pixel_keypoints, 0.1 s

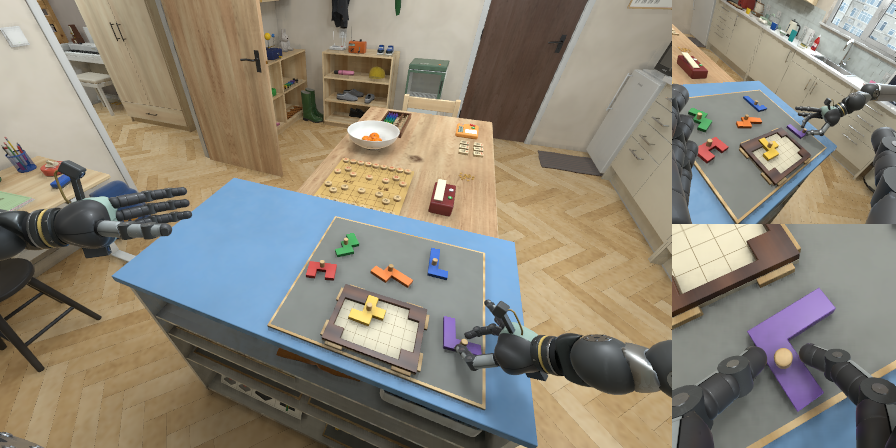R 280 251 614, -45 22 86, 72 -48 50, 23, tips 0 -22 145, 23 103 129, 0 19 147, -23 103 129. L -271 -15 476, 96 -13 26, 29 32 -90, 126, tips 0 76 145, 23 -74 147, 0 -74 147, -23 -74 147. Camera 1493, 0 -76 -65

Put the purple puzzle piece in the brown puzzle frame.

R686688502625684505633667498t500504500i500500501m500495500r500500501 L250499500324507500344468500
